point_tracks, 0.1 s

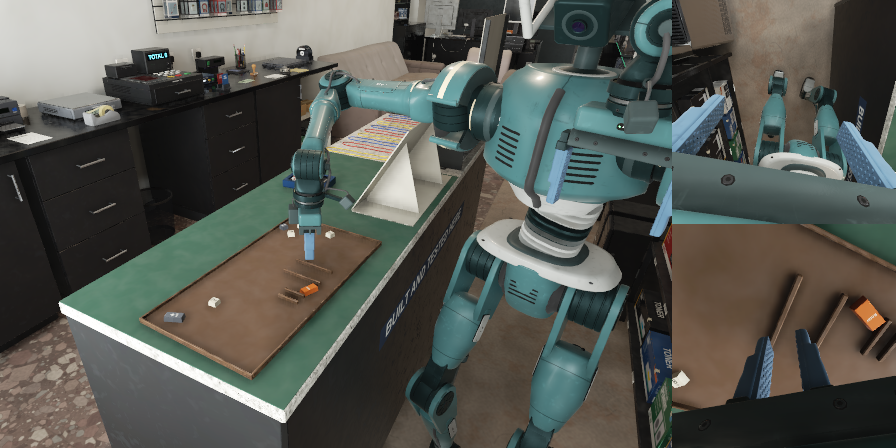R -61 60 1012, -3 88 48, 9 48 -87, 24. L 334 -20 552, -2 88 48, -72 -34 61, 110. Base. Camera 1440, 2 -88 -48
0: (308.3, 202.3, 0.954)
1: (308.0, 244.3, 1.031)
2: (308.7, 254.5, 0.993)
10: (635.4, 110.9, 0.495)
11: (549.8, 191.3, 0.592)
12: (663.1, 225.0, 0.513)
base: (0.000, 0.000, 0.000)

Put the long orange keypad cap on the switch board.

0: (310.0, 217.7, 0.906)
1: (305.9, 261.6, 0.979)
2: (314.4, 271.7, 0.946)
10: (635.5, 111.1, 0.495)
11: (549.9, 191.4, 0.592)
12: (663.1, 225.2, 0.513)
